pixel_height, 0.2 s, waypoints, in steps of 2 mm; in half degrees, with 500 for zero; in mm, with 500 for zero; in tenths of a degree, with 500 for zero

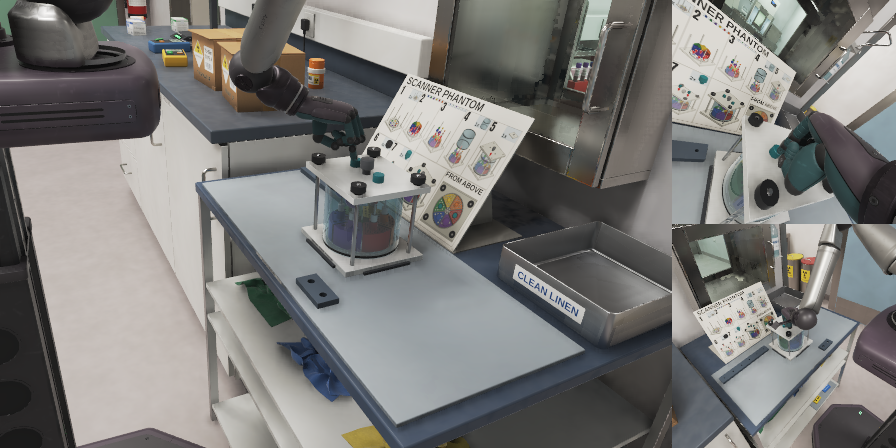R 45 352 1009, 37 93 1, 93 -37 2, 0, tips 21 44 80, 16 54 126, 6 44 74, -10 40 66, -22 39 60. Base. Camera 1317, 3 44 90, 100 -6 0

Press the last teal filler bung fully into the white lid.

R349160477498501506500t500500500i503484495m500499500r500500500l501499499 B500500500
